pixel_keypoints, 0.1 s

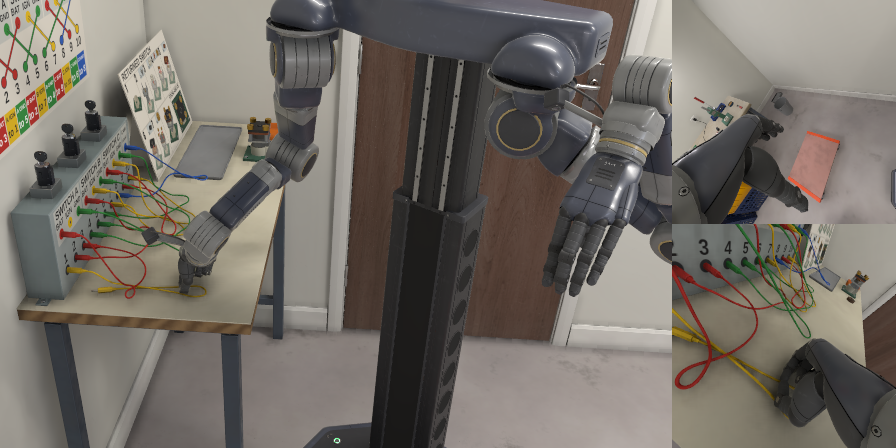R -324 136 1515, -26 85 45, -15 -50 85, 0, tips 17 37 106, 19 49 108, 7 45 63, -10 43 56, -22 42 51. L 298 45 910, -5 86 50, 58 -39 72, 96, tips 15 12 123, 21 -106 124, 4 -106 125, -13 -107 122, -28 -104 102. Base. Camera 885, 5 -86 -50

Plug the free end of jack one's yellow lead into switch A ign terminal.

R368524501358600500358590504t501508496i502492495m500500500r500500500l501499501 L752425500746524500715581500 B500500500
